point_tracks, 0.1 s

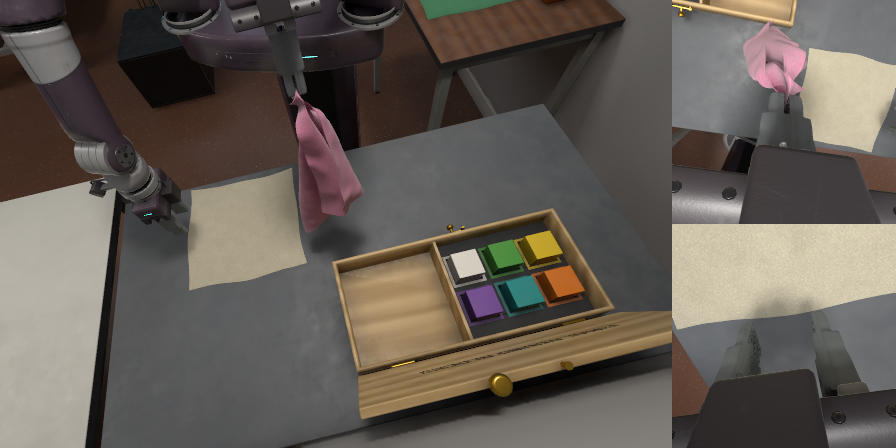R -342 -11 732, 11 45 89, 19 87 -46, 44. L -52 -179 424, 17 70 70, -97 23 0, 2. Base. Camera 1475, -10 -46 -88
0: (144.9, 188.3, 0.626)
1: (178.8, 205.8, 0.747)
2: (177.9, 231.0, 0.717)
10: (263.8, -35.4, 0.340)
11: (285.4, 83.6, 0.424)
12: (302.5, 79.5, 0.424)
base: (0.000, 0.000, 0.000)

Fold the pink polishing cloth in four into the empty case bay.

0: (144.9, 188.4, 0.626)
1: (178.8, 205.9, 0.747)
2: (177.9, 231.1, 0.717)
10: (264.0, -35.2, 0.340)
11: (285.1, 83.9, 0.424)
12: (303.2, 79.5, 0.424)
